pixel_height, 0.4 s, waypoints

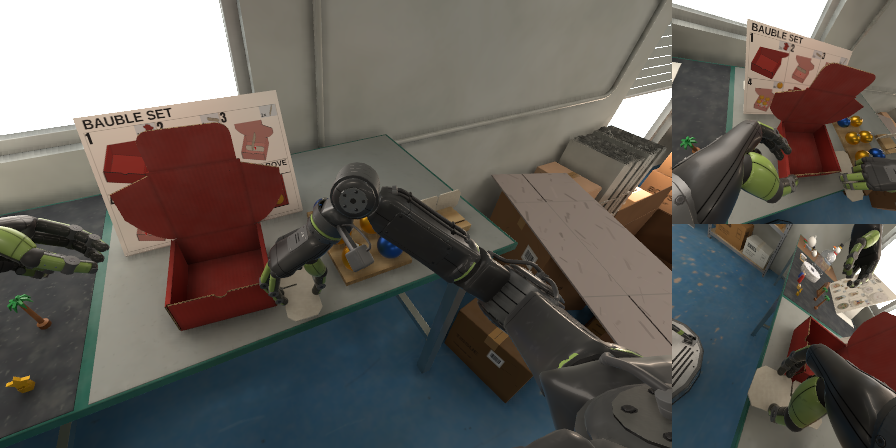R -64 461 333, 4 100 3, -98 4 -19, 45, tips 15 18 124, 24 75 126, 6 81 125, -10 42 57, -21 41 52. L -334 321 287, 78 61 13, 39 -31 -87, 30, tips 15 -24 124, 23 -69 125, 6 -69 125, -10 -40 66, -22 -39 60. Base. Camera 533, 0 67 74, 100 0 0

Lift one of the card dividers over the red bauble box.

R293271117514489493485t501504500i500497500m500500500r500500500l500500500 L089256213500500500501t500500500i499500500m500500500r500500501l500500501 B500500500
